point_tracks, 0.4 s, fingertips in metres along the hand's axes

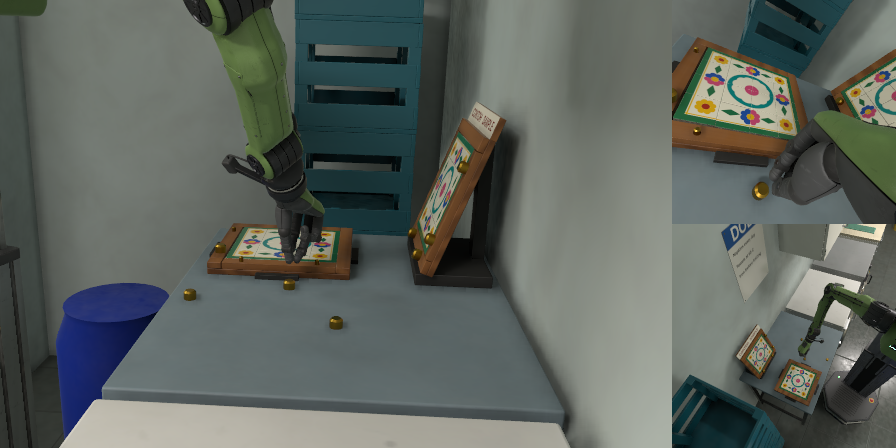R -76 53 1184, -10 96 27, 48 -19 86, 0, tips 15 41 125, 24 52 126, 7 52 125, -10 40 66. Base. Camera 1283, 3 -96 -27
0: (297.0, 186.0, 1.152)
1: (287.8, 254.8, 1.175)
2: (294.0, 252.2, 1.193)
3 thumb: (0.015, 0.041, 0.125)
4 index: (0.024, 0.052, 0.126)
5 middle: (0.007, 0.052, 0.125)
6 ring: (-0.010, 0.040, 0.066)
base: (0.000, 0.000, 0.000)

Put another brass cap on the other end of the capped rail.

0: (304.4, 188.1, 1.142)
1: (294.1, 257.5, 1.165)
2: (299.8, 254.8, 1.183)
3 thumb: (0.016, 0.042, 0.123)
4 index: (0.023, 0.056, 0.125)
5 middle: (0.006, 0.056, 0.124)
6 ring: (-0.010, 0.040, 0.064)
